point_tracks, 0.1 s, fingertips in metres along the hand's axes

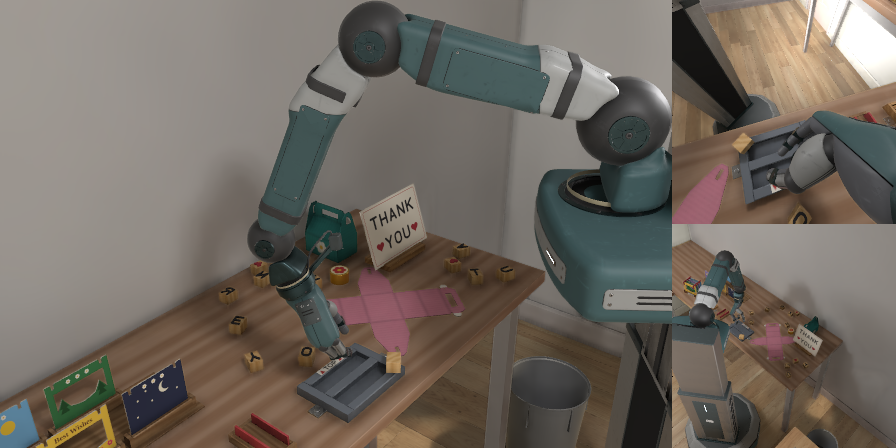R 16 201 1205, 42 42 80, 15 84 -52, 13, tips 15 27 124, 16 66 125, 6 44 74. Base. Camera 811, -3 -89 -45
0: (313.1, 317.1, 1.109)
1: (342.6, 330.1, 1.214)
2: (345.7, 347.5, 1.197)
3 thumb: (0.015, 0.027, 0.124)
4 index: (0.016, 0.066, 0.125)
5 middle: (0.006, 0.044, 0.074)
base: (0.000, 0.000, 0.000)

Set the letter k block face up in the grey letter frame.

0: (316.3, 316.5, 1.109)
1: (346.5, 326.8, 1.216)
2: (347.6, 349.7, 1.196)
3 thumb: (0.015, 0.021, 0.124)
4 index: (0.015, 0.072, 0.126)
5 middle: (0.006, 0.043, 0.074)
